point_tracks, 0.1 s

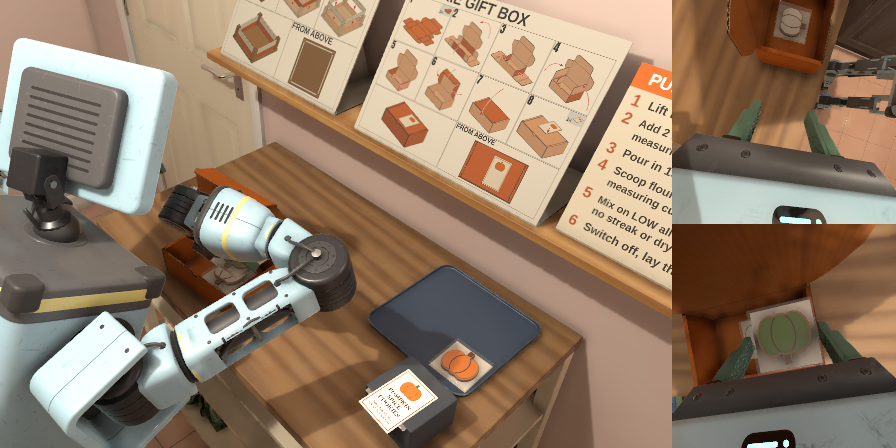R -208 65 1256, 33 44 84, 76 41 -51, 89. L -433 -114 1377, 35 88 32, -66 47 -58, 60. Base. Camera 1815, 0 -78 -63
0: (207.2, 229.4, 1.155)
1: (219.0, 243.0, 1.283)
2: (253.8, 265.6, 1.228)
10: (122.8, 125.0, 1.339)
11: (131.9, 181.2, 1.353)
12: (161.4, 166.4, 1.400)
base: (0.000, 0.000, 0.000)

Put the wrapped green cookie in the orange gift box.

0: (194.1, 222.4, 1.182)
1: (209.2, 235.5, 1.309)
2: (239.7, 255.6, 1.259)
10: (122.5, 124.9, 1.338)
11: (131.7, 181.1, 1.353)
12: (161.2, 166.2, 1.400)
base: (0.000, 0.000, -0.001)
